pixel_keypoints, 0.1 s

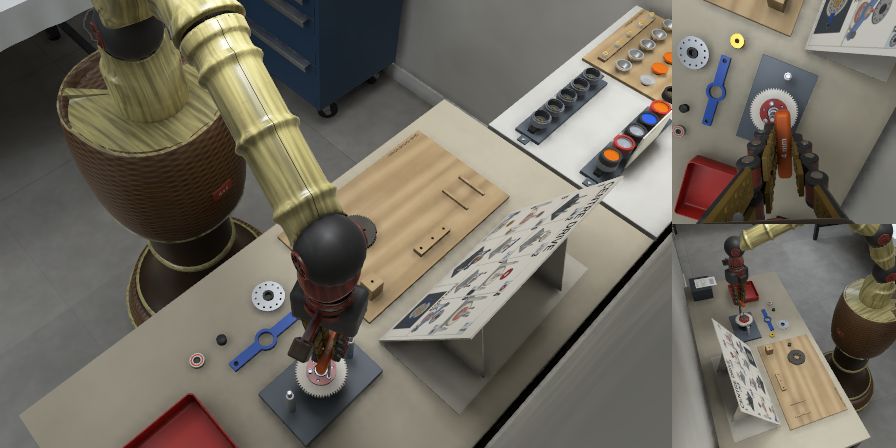R -10 186 885, -1 57 82, 92 32 -21, 15. Base. Camera 1039, 1 -56 -83

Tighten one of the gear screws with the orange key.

R492631505487680502499687506
